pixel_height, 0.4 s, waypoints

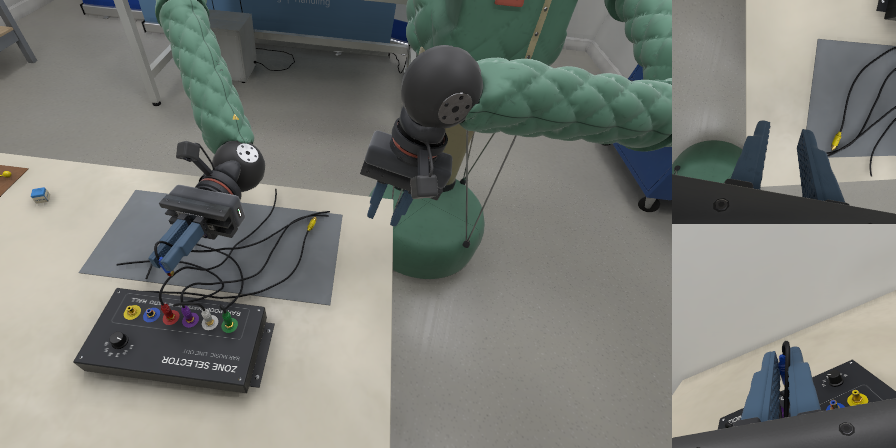R -209 418 289, -31 -1 -95, -94 12 31, 9. L 98 410 382, -15 99 -1, -95 -14 26, 26. Camera 556, 4 75 65, 100 -5 0

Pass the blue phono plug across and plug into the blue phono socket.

R139286101505500513491 L385211145498508497500
